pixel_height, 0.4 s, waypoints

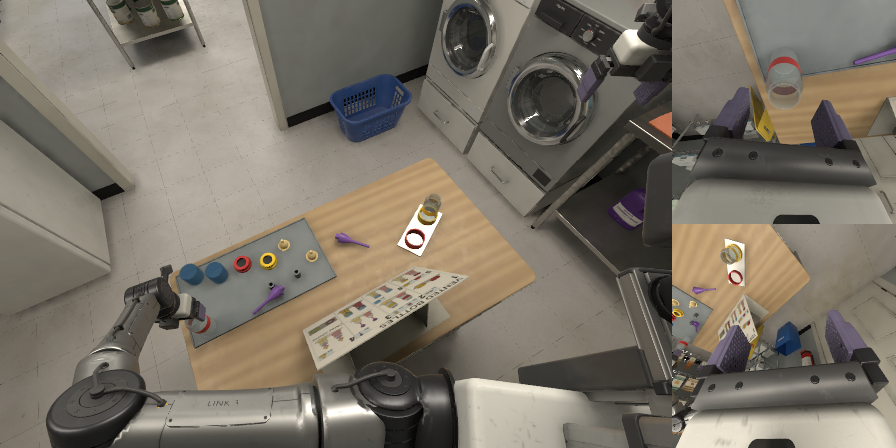R 519 418 514, 0 100 0, 99 0 -13, 94. L -441 840 197, 0 100 0, 99 0 11, 77. Base. Camera 1002, -3 87 49, 100 4 0

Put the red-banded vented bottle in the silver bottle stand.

R613092583 L196321089500500500500 B500500500
